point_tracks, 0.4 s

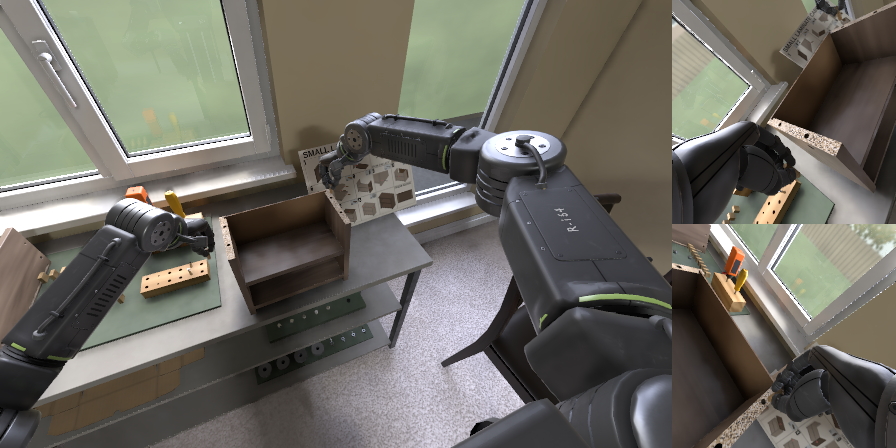R -12 -102 747, 0 72 70, -67 -52 54, 0, tips 13 33 103, 20 45 105, 5 45 104, -8 35 48, -18 35 43. L -291 61 636, -1 72 69, -1 69 -72, 0, tips 13 -35 103, 20 -48 105, 5 -45 104, -8 -36 49, -18 -34 44. Base. Head -22 44. Camera 1475, 0 -72 -70
0: (329.6, 142.3, 0.664)
1: (332.8, 185.8, 0.742)
2: (327.8, 182.4, 0.752)
3: (0.013, 0.033, 0.103)
4: (0.020, 0.045, 0.105)
5: (0.005, 0.045, 0.104)
6: (-0.008, 0.035, 0.048)
7: (-0.018, 0.035, 0.043)
10: (185.4, 209.9, 0.553)
11: (203.2, 253.8, 0.629)
12: (206.2, 246.9, 0.643)
13: (0.013, -0.035, 0.103)
14: (0.020, -0.048, 0.105)
15: (0.005, -0.045, 0.104)
16: (-0.008, -0.036, 0.049)
17: (-0.018, -0.034, 0.044)
base: (0.000, 0.000, 0.000)
head: (-0.384, 0.767)

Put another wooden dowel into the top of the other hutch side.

0: (329.9, 142.2, 0.664)
1: (333.1, 185.8, 0.742)
2: (328.0, 182.3, 0.753)
3: (0.014, 0.037, 0.102)
4: (0.019, 0.044, 0.105)
5: (0.005, 0.043, 0.103)
10: (199.7, 168.4, 0.574)
11: (215.3, 215.5, 0.651)
12: (218.2, 209.7, 0.665)
13: (0.013, -0.038, 0.103)
14: (0.019, -0.046, 0.104)
15: (0.005, -0.044, 0.104)
